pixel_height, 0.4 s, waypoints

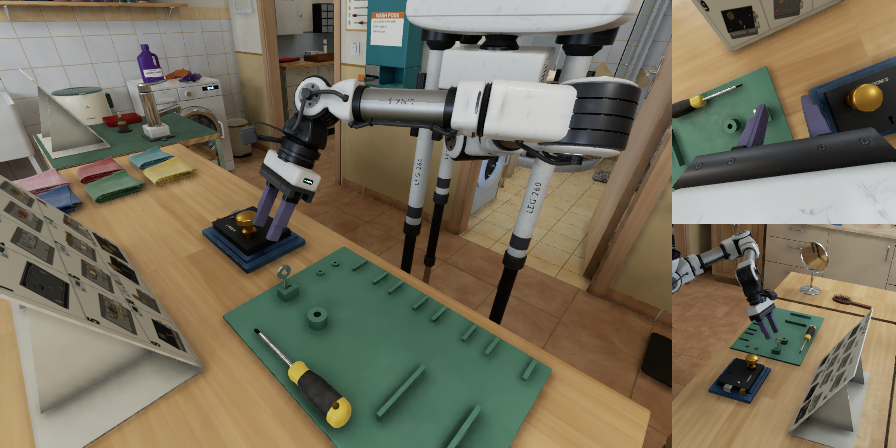R -121 307 493, -43 86 -28, -56 -1 83, 47. Base. Camera 435, 0 52 85, 100 1 0

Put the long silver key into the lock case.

R278244118499484499500 B500500500
